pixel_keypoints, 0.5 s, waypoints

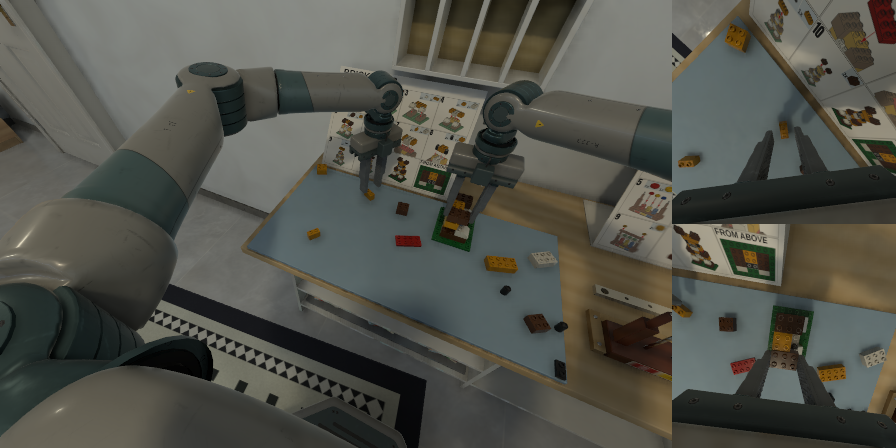R 297 -26 656, 0 66 75, 91 31 -27, 46. L 99 -113 785, 0 66 75, 84 -41 36, 38. Camera 574, 0 -66 -75

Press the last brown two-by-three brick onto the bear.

R640428512609480508632491512 L538386500
